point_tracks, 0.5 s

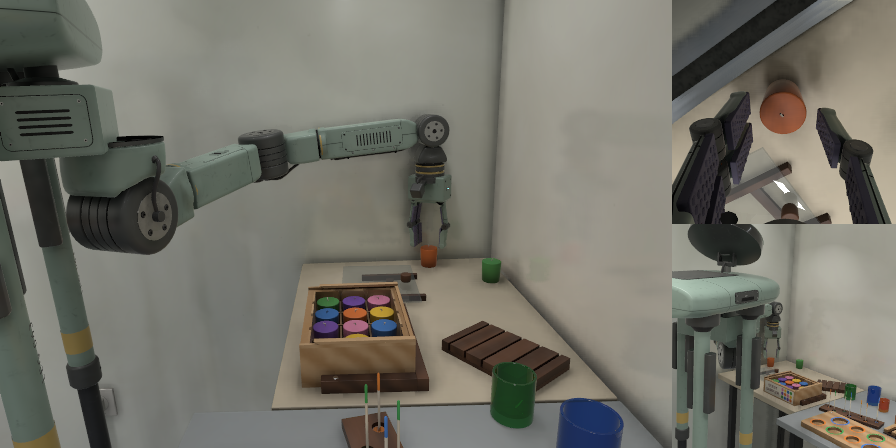R 215 34 1070, 4 96 26, 84 11 -53, 51. Base. Camera 386, -4 -96 -26
0: (428.7, 186.3, 1.039)
1: (413.8, 235.7, 1.089)
2: (443.1, 239.5, 1.051)
base: (0.000, 0.000, 0.000)

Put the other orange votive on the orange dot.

0: (428.4, 190.6, 1.041)
1: (417.3, 240.3, 1.087)
2: (438.8, 243.2, 1.059)
